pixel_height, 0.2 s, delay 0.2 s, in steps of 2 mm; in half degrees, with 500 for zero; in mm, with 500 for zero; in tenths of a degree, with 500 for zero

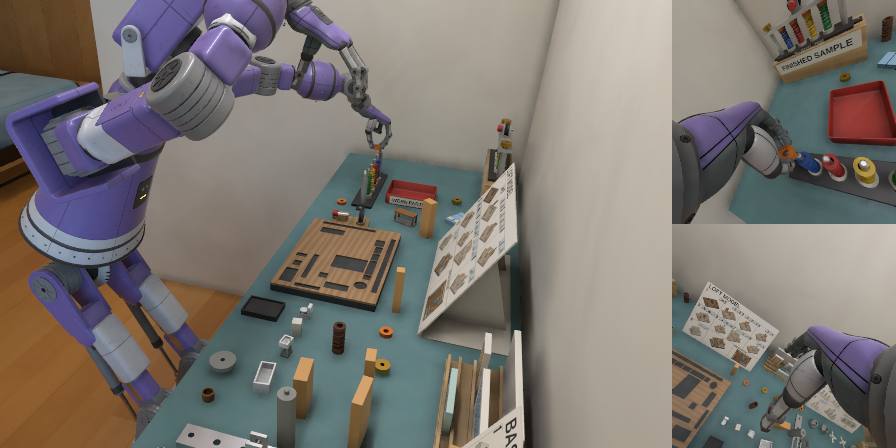R -1 248 972, 0 100 0, 96 0 -27, 96, tips 15 -12 123, 21 106 124, 4 106 125, -13 107 122. L 169 618 1723, 0 100 0, -94 0 -35, 19, tips 15 -31 124, 24 -64 125, 7 -65 125, -10 -43 56. Base. Camera 1552, 3 47 88, 100 -6 0

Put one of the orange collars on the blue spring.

R327087652 L376150457500500500485t502481493i499509497m500511496r500500500 B500500500
